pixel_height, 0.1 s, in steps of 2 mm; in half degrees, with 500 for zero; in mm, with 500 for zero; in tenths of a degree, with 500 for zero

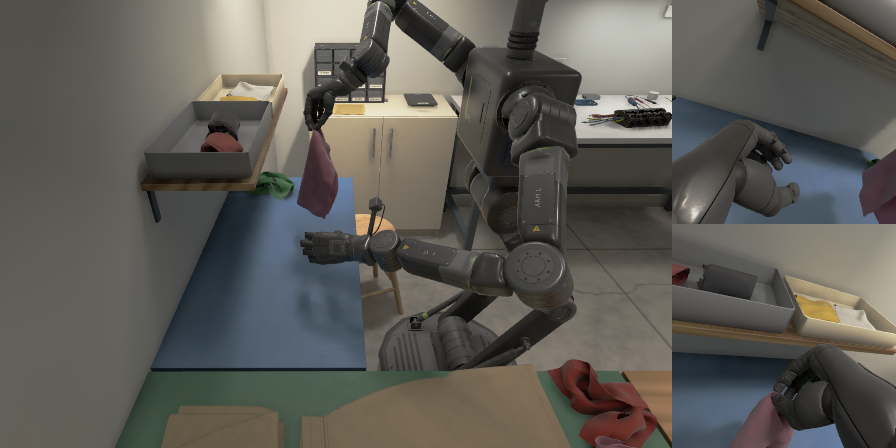R -55 393 1073, -22 95 -22, -88 -9 46, 0, tips 16 44 122, 21 57 125, 4 55 124, -12 52 122, -28 54 110. L -45 604 863, -30 46 84, 95 14 26, 24, tips 15 -28 124, 21 -66 125, 4 -66 125, -13 -67 121, -28 -68 109. Base. Camera 1538, 0 55 84, 100 0 0

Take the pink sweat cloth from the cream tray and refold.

R314123576500515500501t501507498i499493497m500499500r500501500l500500500 L321230467508492499501t500501500i500500500m500500500r500499500 B500500500
